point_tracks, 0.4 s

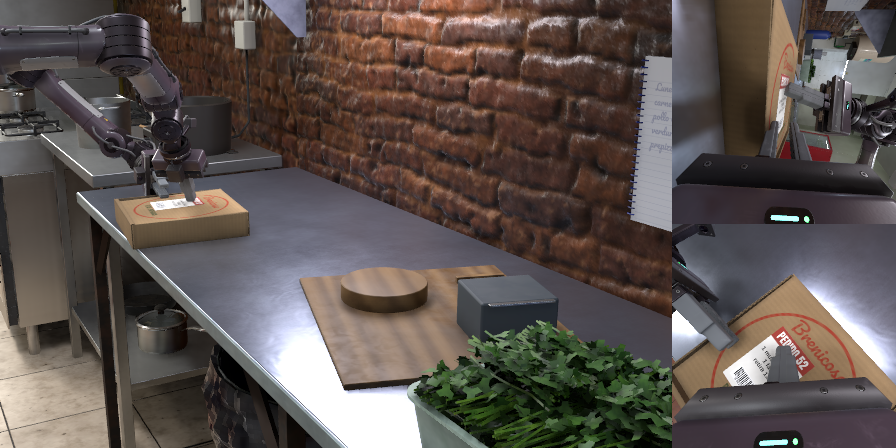R -336 -67 1905, 12 72 69, 98 4 -20, 0. L -408 -81 1947, 42 43 -80, 8 -89 -44, 15. Base. Camera 519, -1 -96 -27
0: (176.5, 154.0, 1.822)
1: (185.3, 194.1, 1.907)
2: (193.5, 194.3, 1.903)
10: (150.1, 169.2, 2.043)
11: (162.4, 181.7, 1.939)
12: (162.6, 195.4, 1.955)
base: (0.000, 0.000, 0.000)

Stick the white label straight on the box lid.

0: (161.1, 157.7, 1.810)
1: (169.8, 198.2, 1.894)
2: (178.1, 198.6, 1.890)
10: (150.4, 170.3, 2.044)
11: (162.9, 182.8, 1.940)
12: (163.1, 196.8, 1.957)
